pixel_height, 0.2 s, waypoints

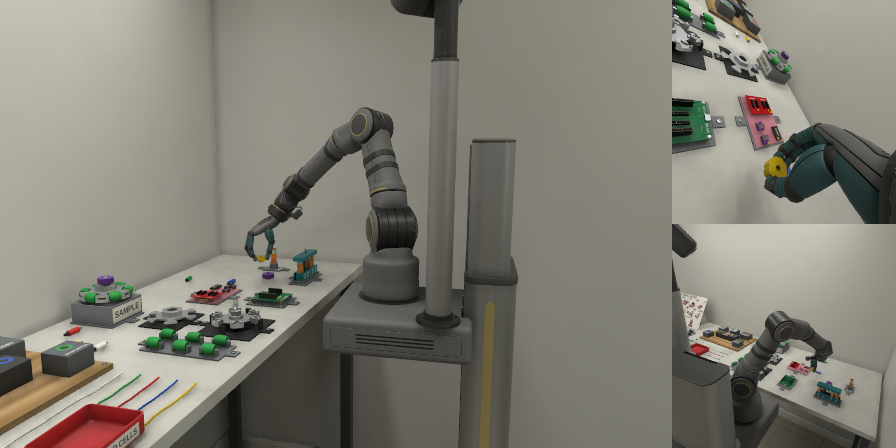R -211 345 1543, 0 100 0, -97 0 -22, 19, tips 13 23 104, 20 55 106, 5 53 105. Base. Camera 436, 0 16 99, 100 0 0

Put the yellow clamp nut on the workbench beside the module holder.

R259271046500503500485t502519494i499489497m500491497 B500500500
